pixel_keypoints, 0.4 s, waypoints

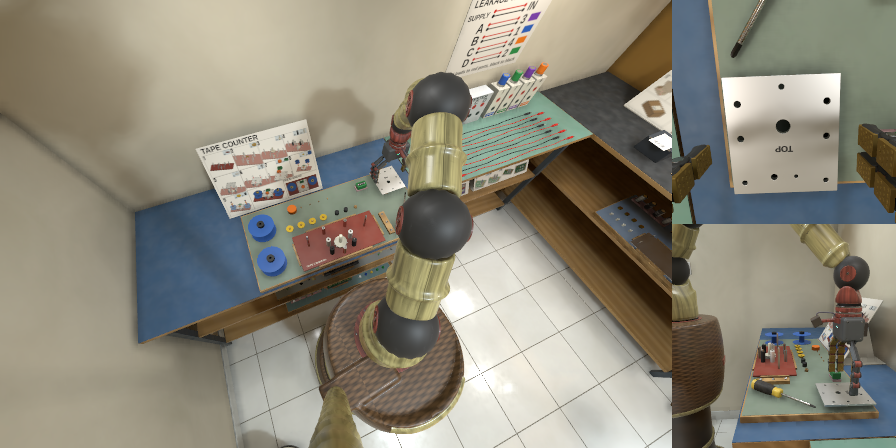R 229 -214 1102, 0 49 87, -92 33 -19, 128. Camera 1728, 0 -49 -87

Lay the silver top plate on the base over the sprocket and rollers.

R555405531
